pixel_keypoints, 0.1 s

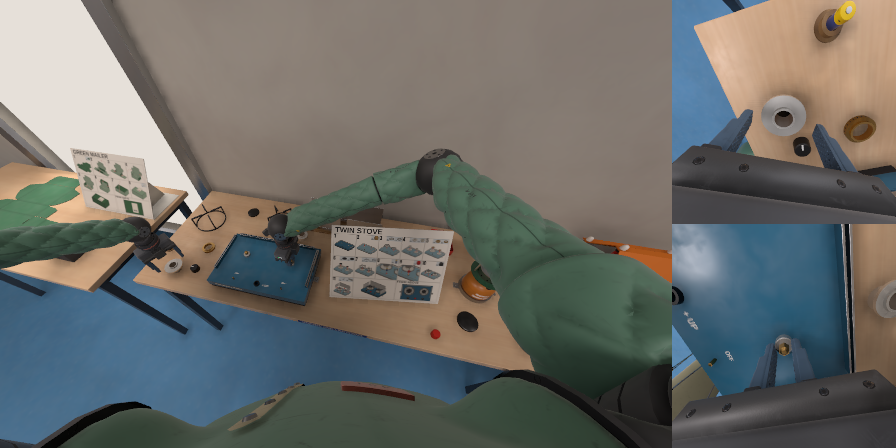R -184 147 906, 0 65 76, 26 -73 63, 21. L -683 154 919, 0 65 76, 64 -58 50, 84. Base. Head -4 49. Camera 860, 1 -65 -76

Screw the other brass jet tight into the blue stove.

R449527500455559500454546500 L315529500346542500321567500 B500500500
